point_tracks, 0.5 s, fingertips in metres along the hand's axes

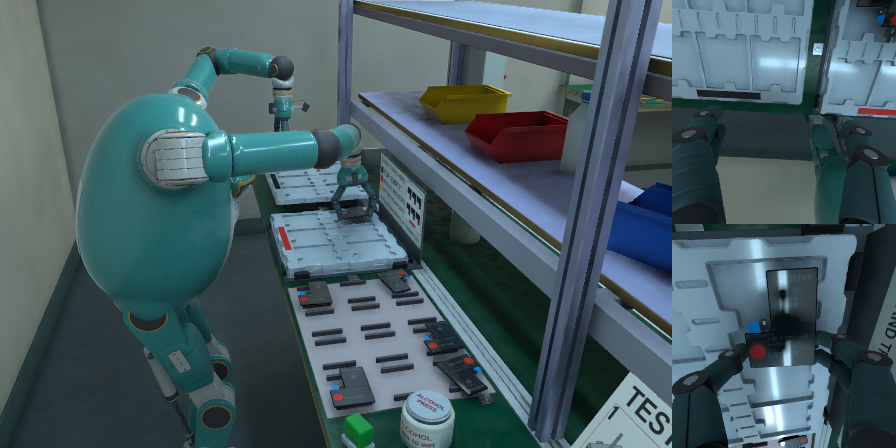R 58 -33 1695, 11 93 36, 97 -18 16, 71, tips 0 -47 145, 12 41 147, -12 41 146. L -162 -244 1774, -2 91 41, 23 41 -88, 126, tips 0 76 146, 12 -74 147, -12 -74 147. Base. Camera 709, 1 -91 -40
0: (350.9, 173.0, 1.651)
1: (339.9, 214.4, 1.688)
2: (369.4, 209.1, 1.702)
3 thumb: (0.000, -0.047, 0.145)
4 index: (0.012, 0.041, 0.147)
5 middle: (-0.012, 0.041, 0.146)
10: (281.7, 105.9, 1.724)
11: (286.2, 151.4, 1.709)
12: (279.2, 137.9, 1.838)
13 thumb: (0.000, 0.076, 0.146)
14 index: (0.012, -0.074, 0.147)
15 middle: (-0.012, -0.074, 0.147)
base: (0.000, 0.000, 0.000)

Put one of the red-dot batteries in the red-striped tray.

0: (350.7, 177.6, 1.659)
1: (341.1, 217.8, 1.699)
2: (365.7, 213.8, 1.713)
3 thumb: (0.000, -0.037, 0.145)
4 index: (0.012, 0.032, 0.146)
5 middle: (-0.012, 0.033, 0.146)
10: (281.7, 106.0, 1.724)
11: (286.3, 151.4, 1.709)
12: (279.2, 138.0, 1.838)
13 thumb: (0.000, 0.075, 0.146)
15 middle: (-0.012, -0.073, 0.147)
